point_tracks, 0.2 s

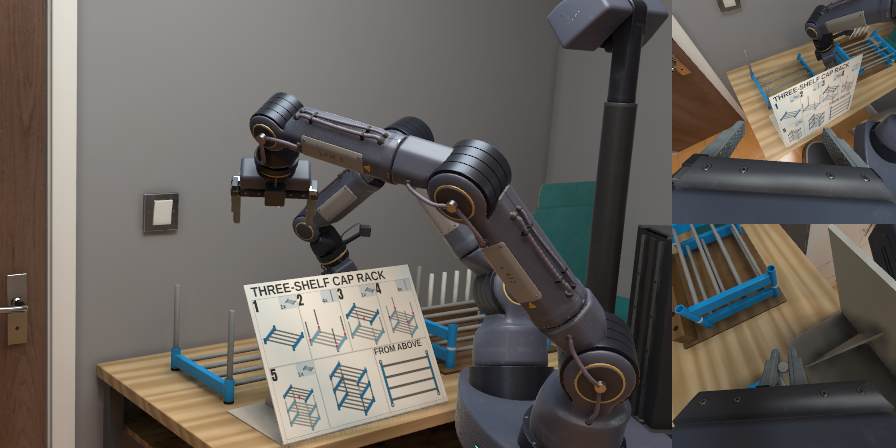R 64 177 1972, 51 81 27, 22 18 -96, 11. L -106 -14 1511, -9 63 77, 100 4 9, 110. Base. Camera 677, 6 -98 -17
0: (336.2, 259.6, 1.939)
1: (362.4, 301.3, 1.987)
2: (365.9, 305.1, 1.957)
10: (274.9, 167.1, 1.418)
11: (310.4, 216.5, 1.517)
12: (233.5, 213.5, 1.505)
base: (0.000, 0.000, 0.000)

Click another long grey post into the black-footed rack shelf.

0: (336.0, 266.2, 1.942)
1: (362.7, 308.4, 1.984)
2: (365.0, 310.9, 1.965)
10: (274.8, 167.1, 1.418)
11: (310.3, 216.6, 1.516)
12: (233.4, 213.5, 1.505)
